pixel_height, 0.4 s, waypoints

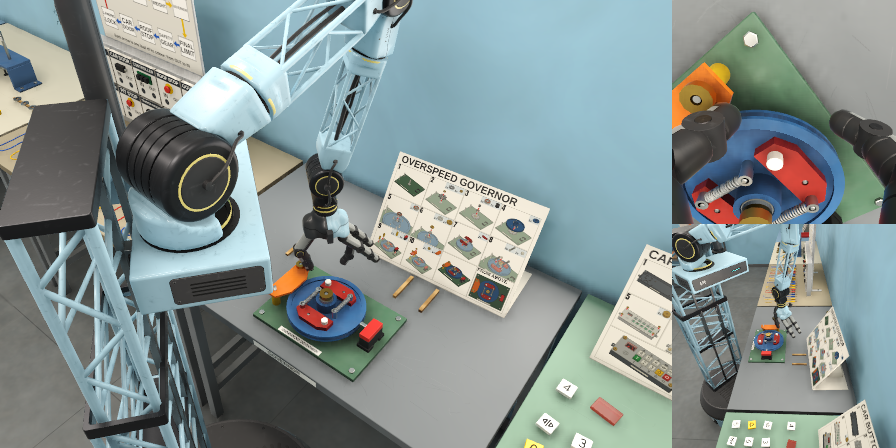R -24 1065 1072, 0 100 0, 98 -1 21, 69, tips 0 -46 176, 30 124 157, 0 46 178, -30 125 157. Base. Camera 1151, 0 66 75, 100 0 0

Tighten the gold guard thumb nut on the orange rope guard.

R308259086500500500503t500496500i500499501m500500500r500500500 B500500500
